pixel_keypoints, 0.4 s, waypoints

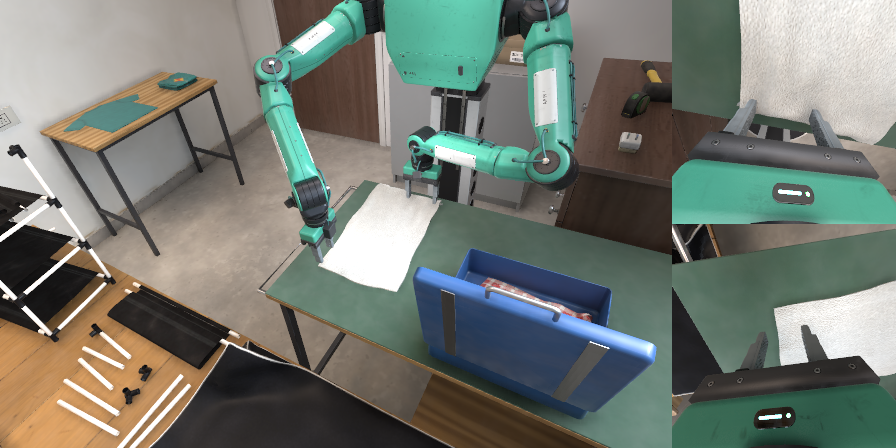R -32 76 1139, 15 71 68, 47 -66 59, 50. L 284 -91 1346, 12 76 64, -87 -24 44, 79. Base. Camera 1610, -11 -75 -65

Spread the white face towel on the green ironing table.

R480493500 L585408493569449496600460492 B500500500
